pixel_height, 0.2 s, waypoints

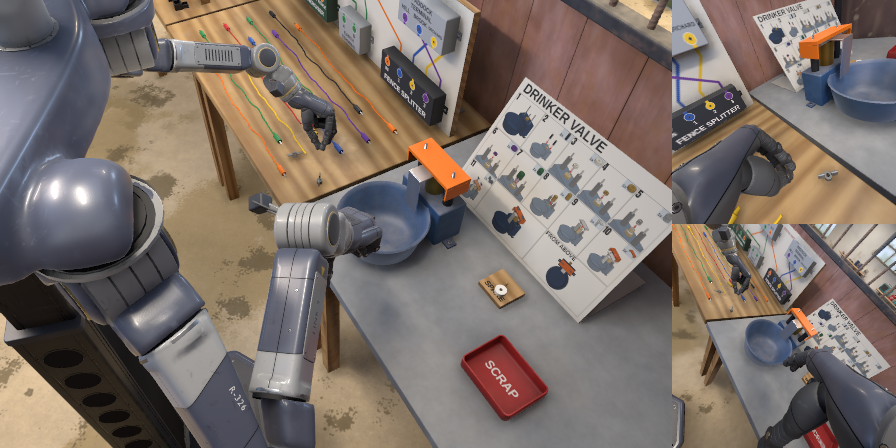R 9 745 535, 0 100 0, 52 0 85, 96, tips 15 -12 123, 24 105 124, 6 106 125, -10 40 66, -22 39 60. L -42 912 988, 7 93 -35, -99 2 -13, 0, tips 15 -42 124, 24 -50 125, 6 -52 125, -10 -41 60, -21 -40 55. Base. Camera 978, 0 78 63, 100 1 0

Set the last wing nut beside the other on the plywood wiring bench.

R344256233t500500500i499500500r500500499l501500500 L307141062479493497500t500498499i499502499m500501499r500500500l500500500 B500500500
